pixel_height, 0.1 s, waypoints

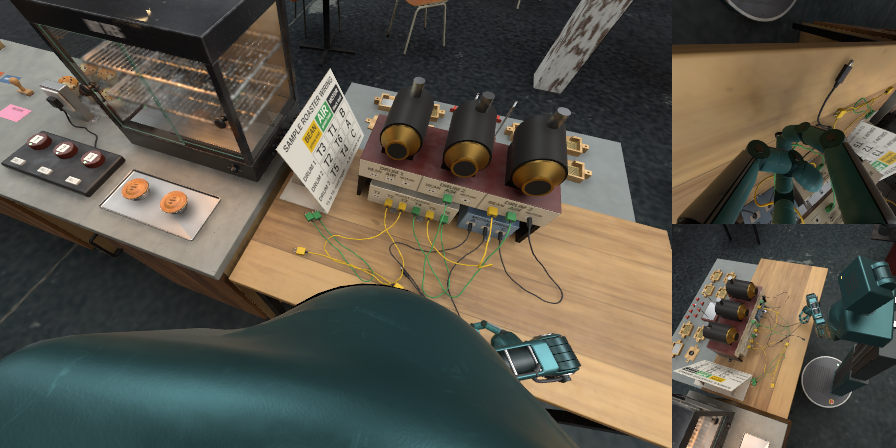R 358 811 115, -40 78 47, -51 -62 60, 12, tips 0 29 104, 6 3 148, -6 3 148. Base. Head 19 60. Camera 851, 0 87 50, 100 0 0

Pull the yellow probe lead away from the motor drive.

R467335040500499500498t500500500i489494493m510493493 B500500500
